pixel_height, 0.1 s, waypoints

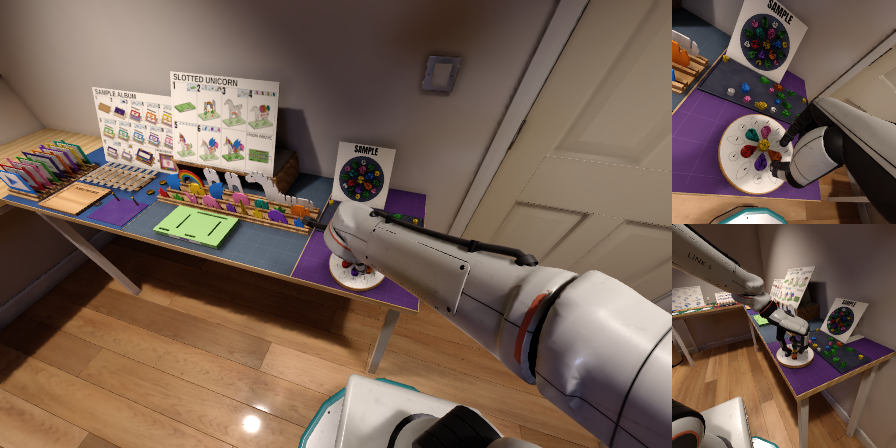R 88 553 398, 0 100 0, 56 0 83, 17, tips 22 40 176, 22 93 178, 9 62 103, -14 57 93, -31 56 85. Camera 611, 0 71 70, 100 0 0

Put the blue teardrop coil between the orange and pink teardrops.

R367260062500501500504t500497500i500502500m500499502r500500500l500500500
